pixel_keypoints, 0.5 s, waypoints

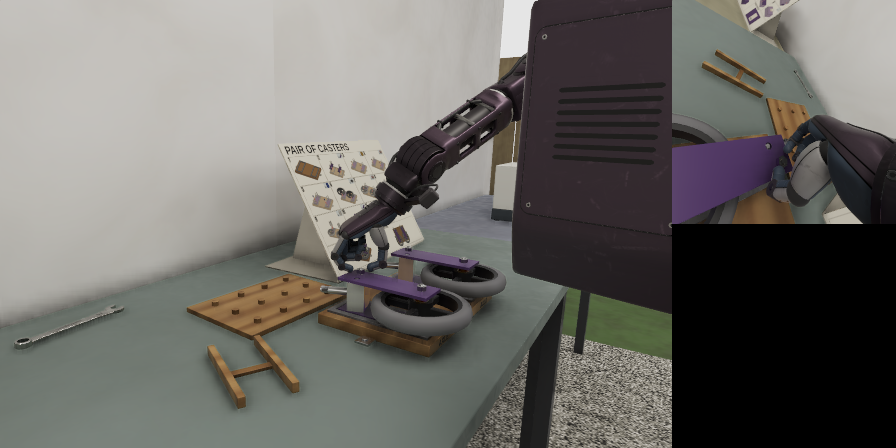R 39 78 746, 0 98 21, -100 2 -8, 11, tips 15 23 90, 14 56 92, 6 36 62, -9 34 53, -18 33 48. Base. Camera 307, 1 -98 -21

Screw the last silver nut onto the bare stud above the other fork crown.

R524461499528569508515573491t500500500i500500500m500500500r500500501l501500502 B500500500
